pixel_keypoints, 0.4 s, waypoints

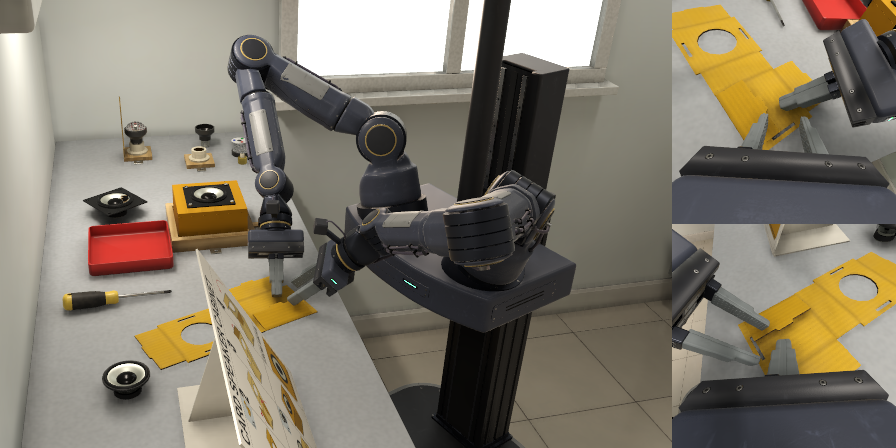R -117 131 1527, 5 94 -34, -99 1 -12, 0. L -77 129 1514, -74 51 43, 9 -56 82, 45. Base. Camera 854, 5 -88 -47

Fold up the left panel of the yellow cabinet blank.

R439516501446601503433602502 L498578466456609467453621489 B500500500
